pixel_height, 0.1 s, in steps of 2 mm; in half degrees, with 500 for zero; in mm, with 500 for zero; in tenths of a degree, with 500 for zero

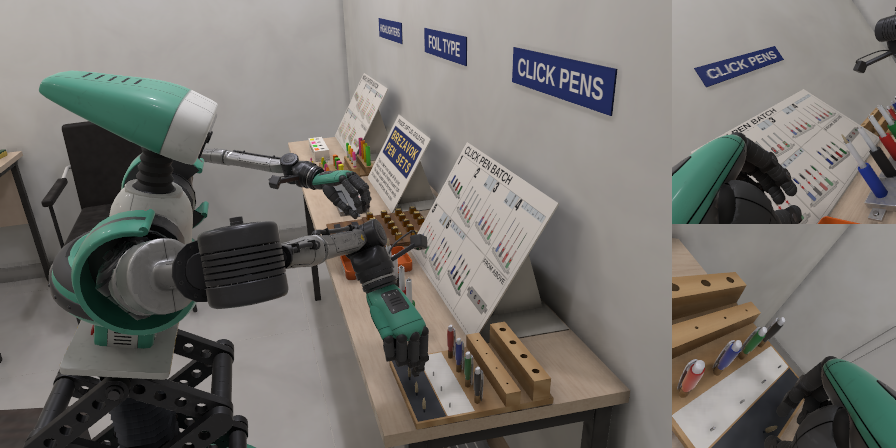R 74 599 777, 0 100 0, 46 0 -89, 10, tips 15 29 125, 16 65 125, 7 44 74, -10 40 66, -21 39 59. L 8 507 1245, 51 74 -44, -63 67 39, 8, tips 15 -35 125, 21 -58 125, 4 -59 126, -12 -59 122, -28 -61 110. Base. Camera 1446, -3 40 92, 100 8 0

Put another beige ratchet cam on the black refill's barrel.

R408368418500500500497t500502499i500498499m500500501r500500501l500500500 L356210470t500500500i500501501m500500500r500500500l500500500
